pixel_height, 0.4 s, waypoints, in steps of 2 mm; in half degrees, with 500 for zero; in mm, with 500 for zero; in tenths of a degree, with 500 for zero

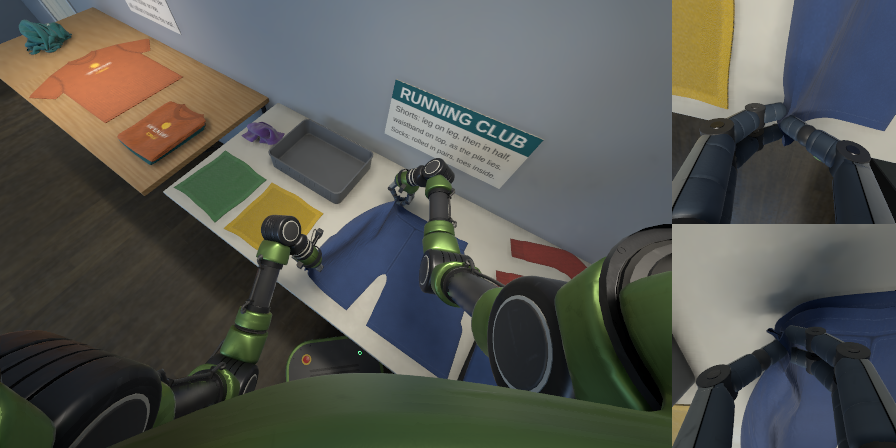R 240 842 577, -8 99 6, 80 10 -59, 0, tips 0 -5 140, 12 9 145, -12 9 145. L -88 793 296, -6 98 17, 85 14 -51, 0, tips 0 5 141, 12 -6 144, -12 -7 144. Base. Camera 1720, 0 88 48, 100 0 0

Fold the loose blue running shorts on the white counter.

R405198452503500505500t500521488i500478489m500479490 L320266485503500502500t500478486i500518490m500518490 B500500500
